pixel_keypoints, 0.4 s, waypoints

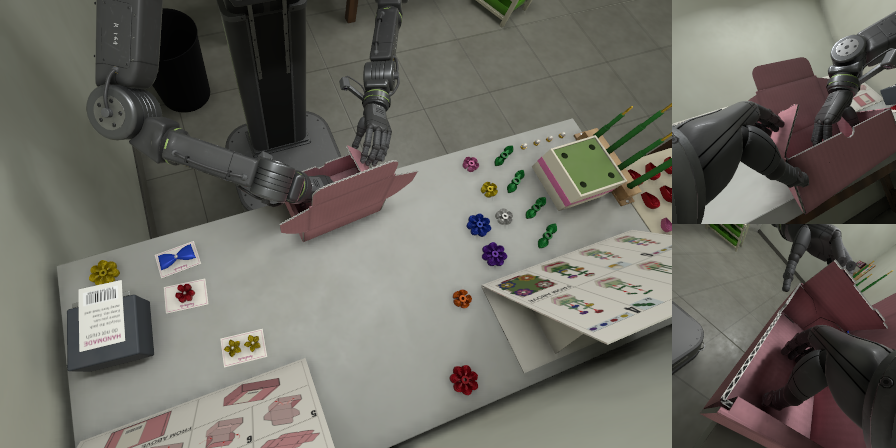R -43 -58 872, -7 37 93, 92 -34 20, 58, tips 12 4 105, 17 74 105, 3 75 105, -11 77 102, -23 77 91. L 52 -157 849, -36 88 29, -25 -40 88, 71, tips 12 1 105, 16 -82 105, 3 -83 105, -10 -84 102, -24 -84 88. Base. Camera 1584, 7 -37 -93

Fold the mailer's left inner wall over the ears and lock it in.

R481427511463473510496455510t501500500i500501500m500500501r500500500l500500500 L534327466515386506517416511t500503499i502499500m500501500r500501500l500500501 B500500500
